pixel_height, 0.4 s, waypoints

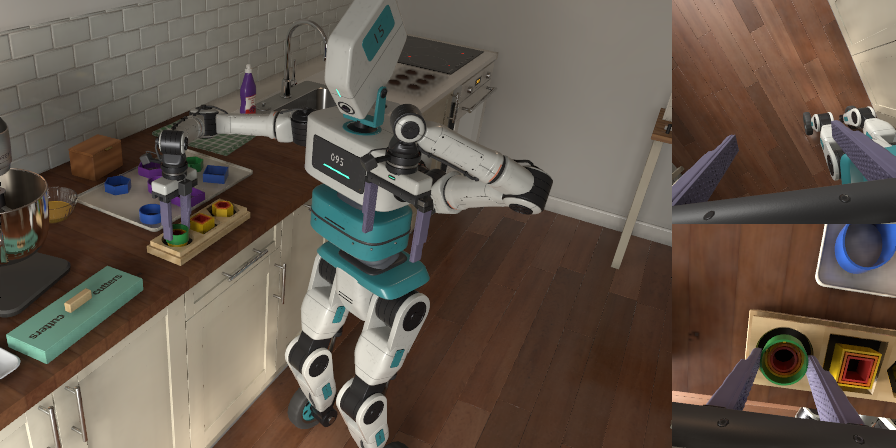R -359 952 1571, 0 100 0, 47 0 88, 62. L 172 707 1182, 0 100 0, -66 0 75, 128. Base. Camera 1017, 4 50 87, 100 -8 0

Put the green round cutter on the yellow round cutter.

R176232055500500500492 L390239311
